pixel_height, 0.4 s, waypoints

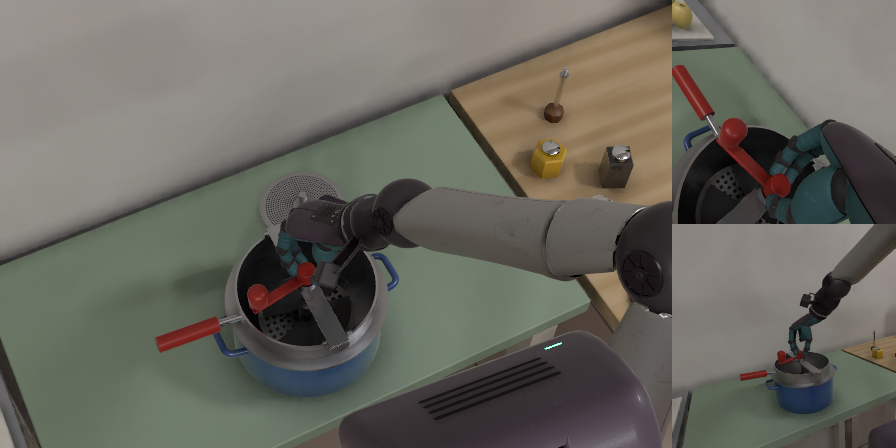R -22 1199 731, -8 100 -5, -77 -3 63, 16, tips 15 30 124, 24 61 125, 6 61 125, -10 43 56, -22 42 51. Camera 1364, 1 83 56, 100 -1 0

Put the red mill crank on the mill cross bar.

R306268167500500500487t500499500i500501500m500501500r500500500l500500500
